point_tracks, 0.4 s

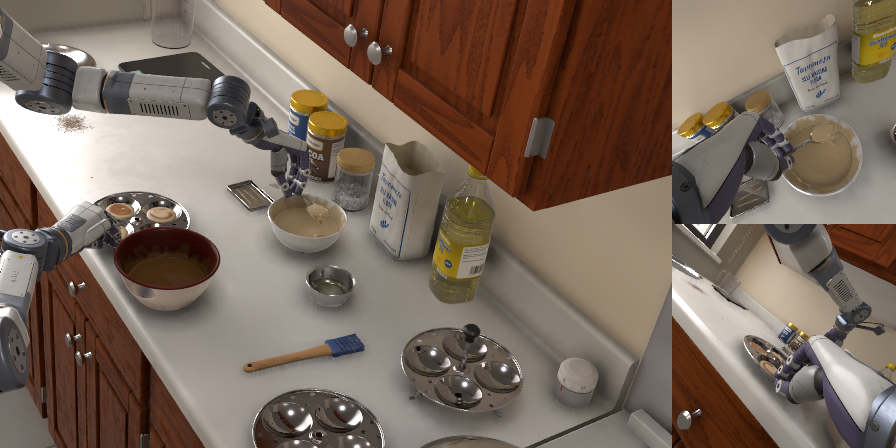R -422 25 1774, 21 35 91, 44 -87 23, 0, tips 15 37 125, 20 51 126, 4 51 124, -13 49 122, -28 49 109. L -83 -65 1862, 6 90 44, -80 31 -51, 4, tips 15 -38 124, 21 -57 125, 4 -56 125, -12 -55 121, -28 -53 109. Base. Camera 1073, 12 -83 -55
0: (68.5, 212.7, 1.664)
1: (96.1, 241.8, 1.771)
2: (101.6, 232.1, 1.776)
3: (0.015, 0.037, 0.125)
4: (0.020, 0.051, 0.126)
5: (0.004, 0.051, 0.124)
6: (-0.013, 0.049, 0.122)
7: (-0.028, 0.049, 0.109)
10: (285.5, 128.3, 1.809)
11: (285.5, 190.2, 1.856)
12: (296.0, 186.6, 1.868)
13: (0.015, -0.038, 0.124)
14: (0.021, -0.057, 0.125)
15: (0.004, -0.056, 0.125)
16: (-0.012, -0.055, 0.121)
17: (-0.028, -0.053, 0.109)
base: (0.000, 0.000, 0.000)

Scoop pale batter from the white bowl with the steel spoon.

0: (68.5, 212.9, 1.665)
1: (96.1, 242.1, 1.772)
2: (101.7, 232.2, 1.776)
3: (0.016, 0.050, 0.120)
4: (0.020, 0.046, 0.124)
5: (0.004, 0.050, 0.123)
6: (-0.012, 0.046, 0.121)
10: (279.6, 126.6, 1.812)
11: (280.3, 188.3, 1.859)
12: (289.3, 185.4, 1.869)
13: (0.015, -0.047, 0.122)
14: (0.020, -0.050, 0.123)
15: (0.004, -0.052, 0.123)
16: (-0.013, -0.055, 0.121)
